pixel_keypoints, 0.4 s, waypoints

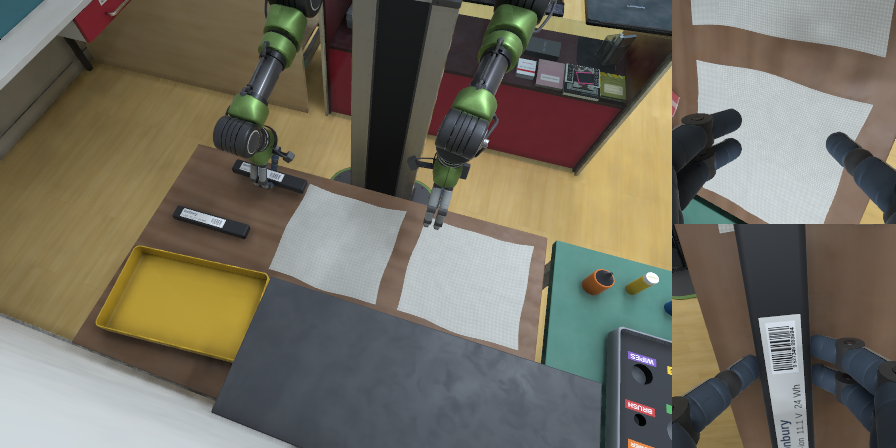R -172 -128 1044, 2 48 88, -36 82 -44, 31, tips 0 -24 145, 12 25 147, -12 25 147. L 222 -26 906, -9 78 62, 28 -57 77, 60, tips 0 39 146, 12 -38 146, -12 -38 146. Base. Camera 902, -2 -48 -88

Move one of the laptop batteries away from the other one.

R491412461496447462491465467t500514496i500487497m500487497 L610412500598466503595497497t500500500i500500500m500500500 B500500500
